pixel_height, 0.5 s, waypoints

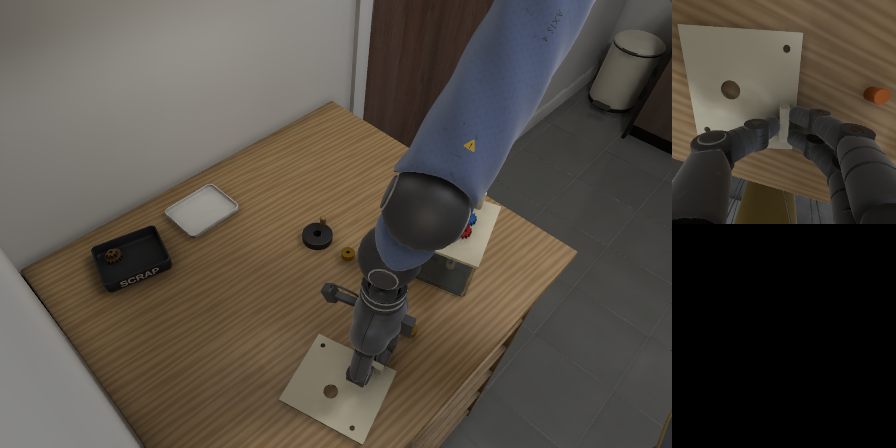R 77 725 367, 0 100 0, 46 0 89, 7, tips 0 -15 177, 15 14 178, -15 14 178. Base. Camera 754, 2 74 67, 100 -3 0

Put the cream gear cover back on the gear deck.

R372349059500509500493t500522489i500484493m500484492 B500500500
